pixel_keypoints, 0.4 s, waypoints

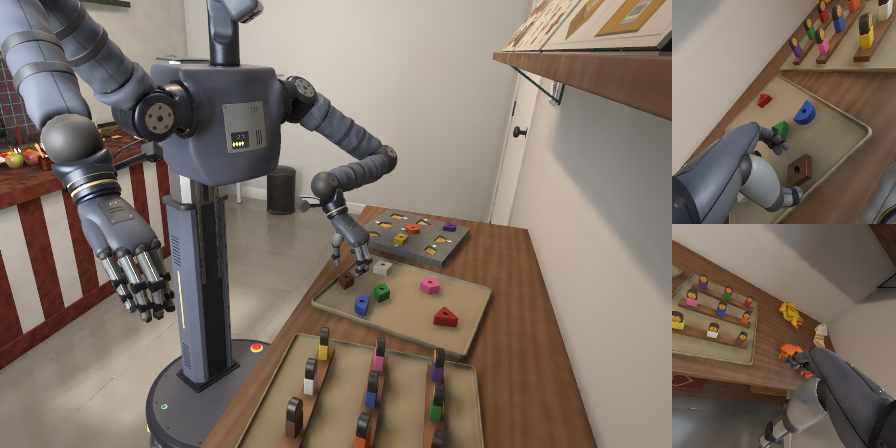R -274 93 608, -5 92 39, 78 28 -56, 96, tips 15 -12 123, 21 106 124, 4 106 125, -13 107 122, -28 104 102. L 33 112 1132, -5 92 39, -78 -28 56, 56, tips 15 -11 124, 24 -82 126, 6 -82 126, -10 -40 66, -21 -39 60. Base. Camera 597, 5 -92 -39

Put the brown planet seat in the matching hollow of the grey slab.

R296478500 L513500500499556500522570500t500500500i501500500m500500500r500500500l500499500 B500500500
